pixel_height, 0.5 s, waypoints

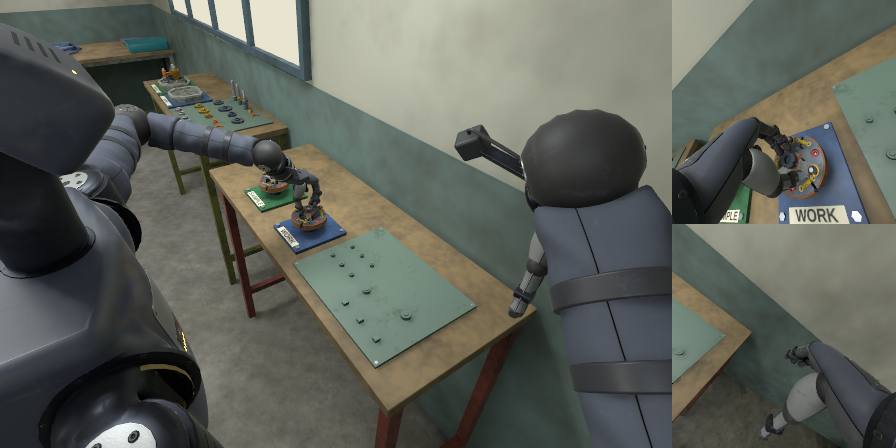R 247 316 304, 0 100 0, 83 0 56, 96, tips 15 -12 123, 21 106 124, 4 106 125, -13 107 122, -28 104 102. L -83 588 879, 1 100 1, -65 2 -76, 31, tips 16 -24 125, 24 -69 126, 7 -69 125, -10 -40 66, -21 -39 59. Base. Camera 672, 0 60 80, 100 0 0

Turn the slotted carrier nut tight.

R548285356t500500500 L307205084501379500501t500500500i501499499m500500500r500500500l500500500 B500500500
